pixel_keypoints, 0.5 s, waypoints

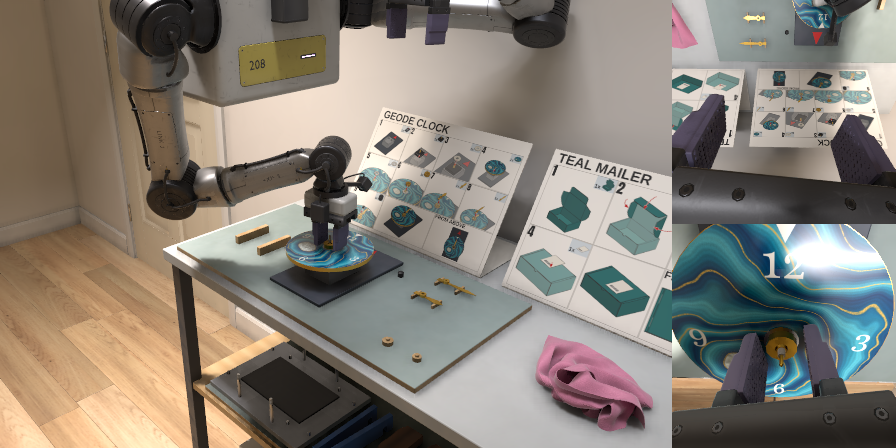R -11 32 1295, -1 91 42, 84 23 -49, 35. L 140 -336 1133, -3 93 37, -56 -33 76, 94. Base. Camera 670, 1 -91 -42

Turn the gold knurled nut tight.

R494439501480523489507522512 L583123500 B500500500
